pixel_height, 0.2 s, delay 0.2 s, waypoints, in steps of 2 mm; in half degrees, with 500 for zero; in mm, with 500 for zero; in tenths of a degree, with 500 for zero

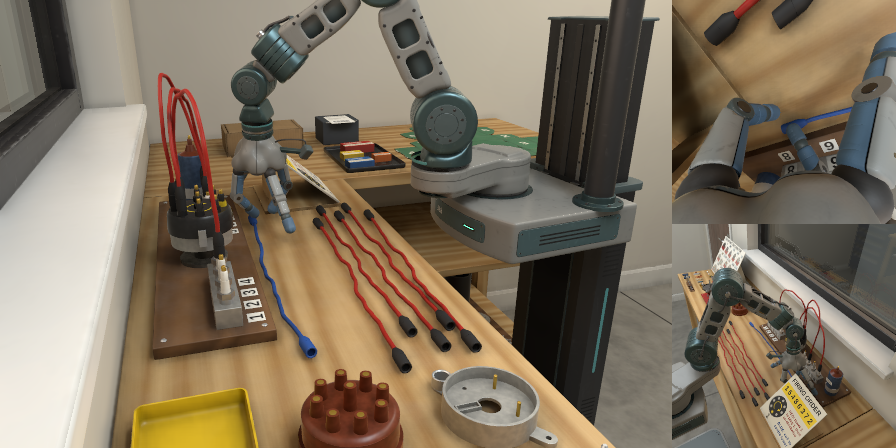R -158 392 1115, -2 99 14, -86 6 -51, 19, tips 0 -20 158, 124 0 138, 0 18 157, -124 0 138. Base. Camera 1283, -1 36 93, 100 2 0

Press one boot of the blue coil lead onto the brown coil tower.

R268208445501499497503t500500500i501500500m500503501r499500500 B500500499
